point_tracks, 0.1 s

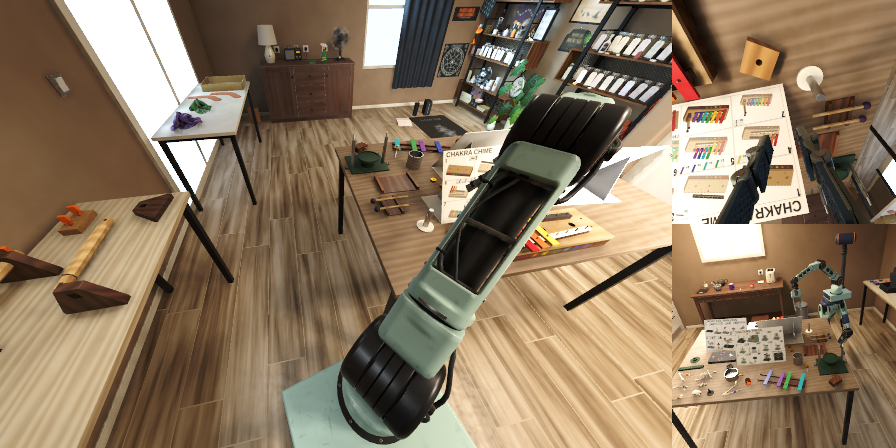R 483 -133 764, -13 27 95, -96 20 -19, 34. Base. Camera 1493, 0 -70 -71
0: (507.2, 165.9, 0.650)
1: (483.3, 182.8, 0.769)
2: (470.0, 185.4, 0.759)
base: (0.000, 0.000, 0.000)

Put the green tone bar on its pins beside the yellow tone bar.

0: (507.7, 166.1, 0.650)
1: (483.6, 182.9, 0.769)
2: (470.3, 185.5, 0.759)
base: (0.002, 0.008, 0.011)
